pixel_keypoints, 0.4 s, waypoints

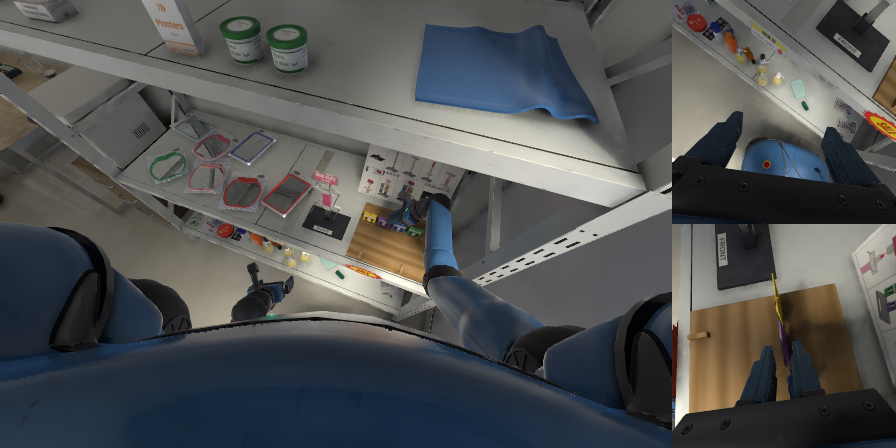R 234 -22 955, -54 21 82, 36 -82 45, 22. L -203 199 758, 2 -5 100, 99 -12 -2, 94. Base. Camera 1709, 0 -48 -88

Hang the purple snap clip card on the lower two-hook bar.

R575482508552495513554489502 L428606500 B500500500
